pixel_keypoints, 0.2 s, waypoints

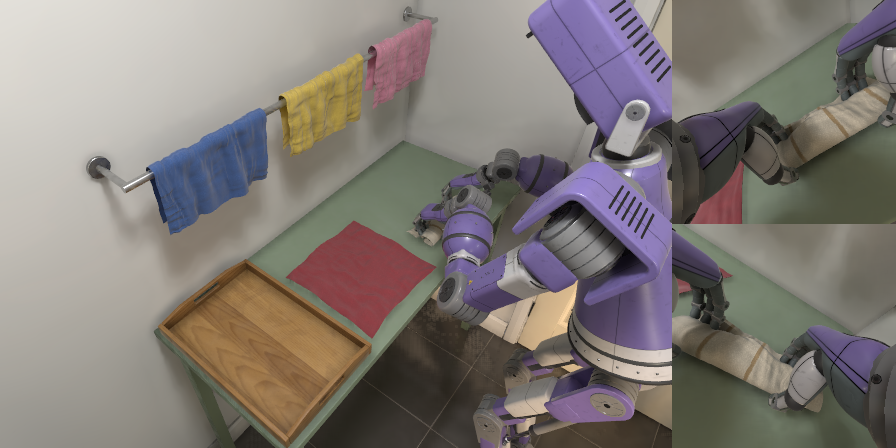R 378 -53 1448, -4 78 63, -75 -44 49, 51, tips 15 14 124, 21 80 125, 4 80 125, -12 81 122. L 293 22 1367, 7 68 73, 76 44 -48, 46, tips 15 -16 125, 21 -77 125, 4 -77 125, -13 -77 122. Base. Camera 972, -2 -74 -68

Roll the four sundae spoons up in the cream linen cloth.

R626428503629484501606468504t500500500m500500500r500500500 L600469503607520501586503504t500500500i500500500m500500500r500500500 B500500500
